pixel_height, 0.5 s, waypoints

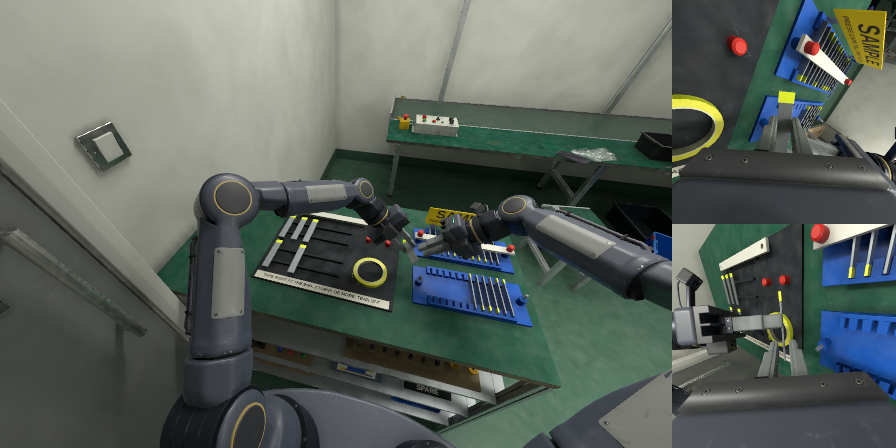R 239 513 426, -69 71 17, 69 71 -17, 15. L 204 540 463, 69 71 -17, 73 -67 16, 19. Base. Camera 635, 0 70 72, 100 0 0

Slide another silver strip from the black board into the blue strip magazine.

R417251109500500499500 L406245096500500500481 B500500500
